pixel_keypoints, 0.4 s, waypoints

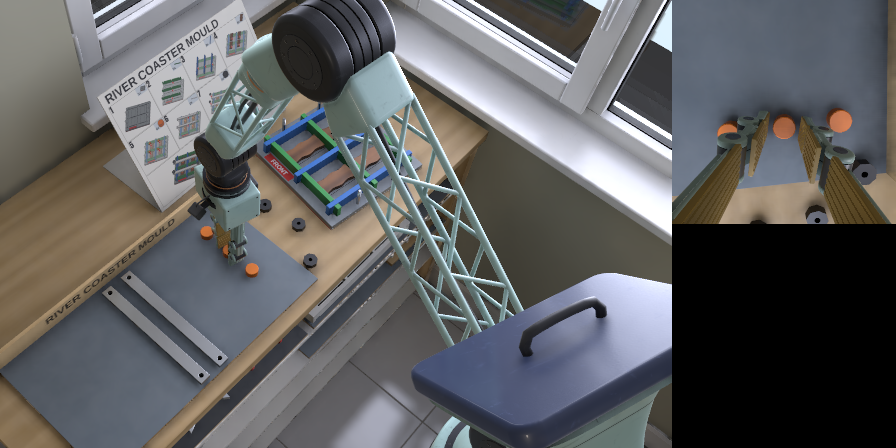R -228 49 1698, -9 55 83, -56 -72 41, 39. Camera 2289, 9 -55 -83

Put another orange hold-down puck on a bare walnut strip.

R392486500395538505390528495
